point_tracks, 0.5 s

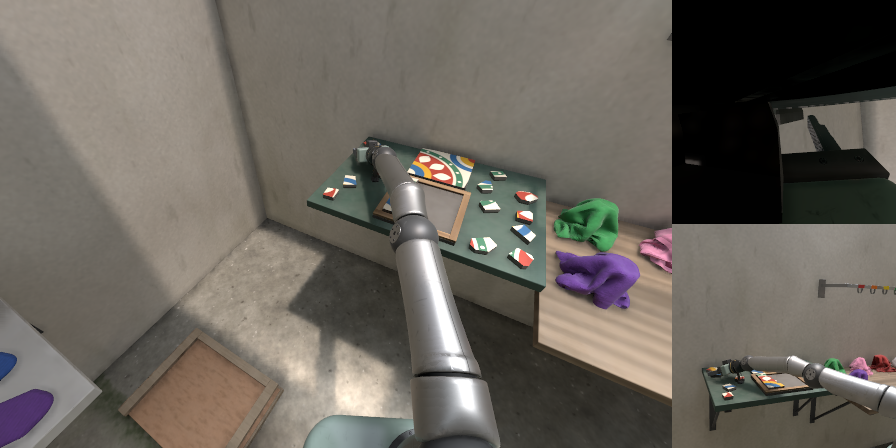R 111 -285 1065, -18 -37 91, -98 13 -14, 66. Camera 563, 0 -72 -70
0: (373.2, 153.8, 0.956)
1: (374.3, 148.3, 1.072)
2: (352.8, 150.4, 1.059)

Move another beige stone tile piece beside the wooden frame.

0: (373.1, 155.0, 0.960)
1: (372.0, 149.7, 1.074)
2: (355.0, 151.3, 1.064)
